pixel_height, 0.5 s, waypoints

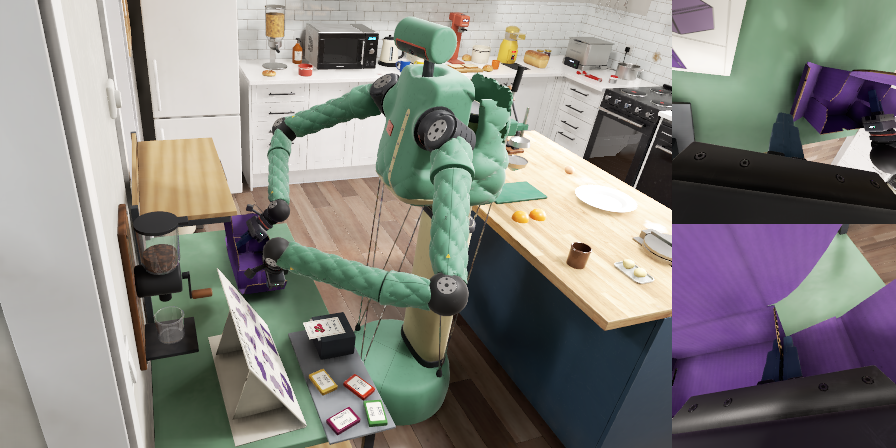R -311 1140 1736, -74 62 -27, -34 0 94, 2. L -148 1060 1393, -15 89 43, -30 -46 84, 0. Base. Camera 1194, 3 51 86, 100 -6 0

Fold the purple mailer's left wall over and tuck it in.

R237245048499501504498 L267301046531500511500 B500500500
